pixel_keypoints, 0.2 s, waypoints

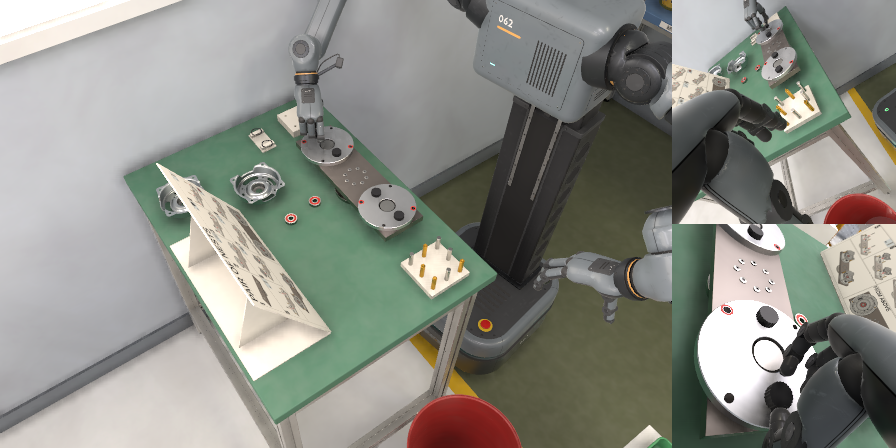R -53 -242 1551, 3 63 78, 4 78 -63, 17, tips 17 23 108, 26 69 109, 6 44 75, -13 40 67. L 427 124 1015, 3 62 78, 68 56 -47, 96, tips 17 13 122, 29 -106 123, 6 -107 125, -18 -107 121. Base. Camera 1124, -3 -62 -78

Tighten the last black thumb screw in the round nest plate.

R477306493479354492480365495t501501500i500500500m500500500r500500499 L763545500 B500500500
